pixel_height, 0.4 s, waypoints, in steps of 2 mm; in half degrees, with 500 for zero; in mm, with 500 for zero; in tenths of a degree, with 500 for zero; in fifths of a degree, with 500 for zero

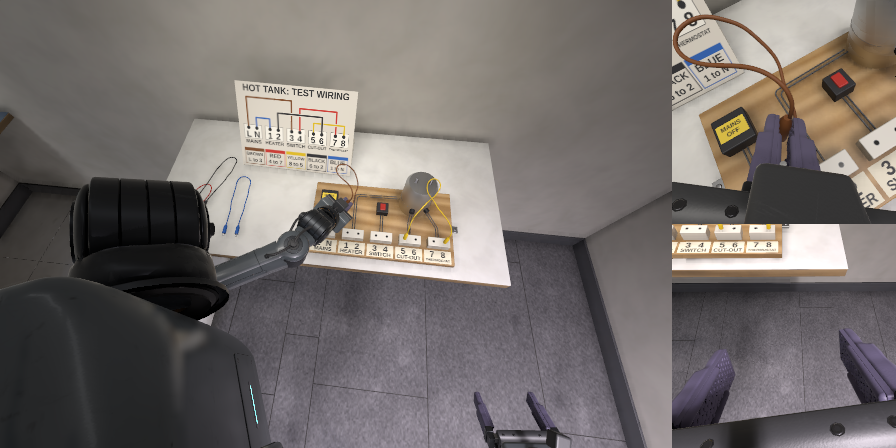R 349 708 -50, 9 65 75, 99 -14 0, 94. L 29 772 462, 39 62 68, 70 28 -66, 10. Base. Head 71 63. Camera 1770, 0 89 45, 100 0 0

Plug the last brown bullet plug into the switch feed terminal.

R504400531 L373223482504465461490 B500500500 E499500
